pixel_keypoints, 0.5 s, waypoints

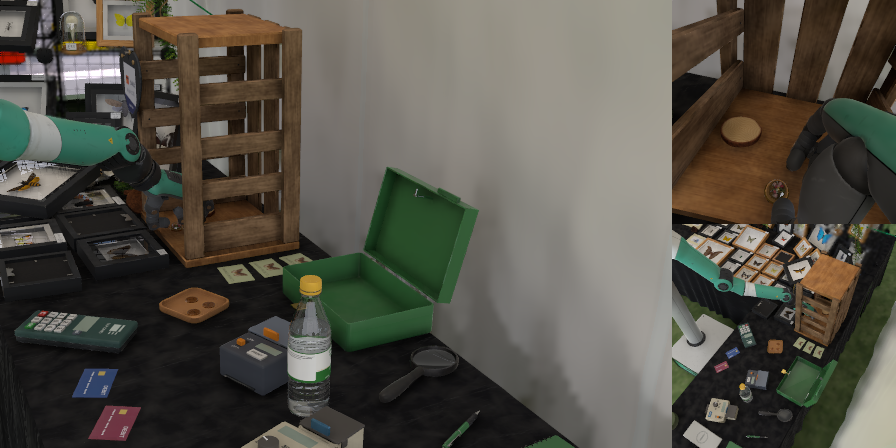R -325 4 1787, -14 73 67, 93 -13 34, 20, tips 24 30 133, 25 86 135, 8 54 93. Camera 677, 3 -93 -36

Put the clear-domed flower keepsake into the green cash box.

R344445508334511508350508507t500500500i500499500m500500501
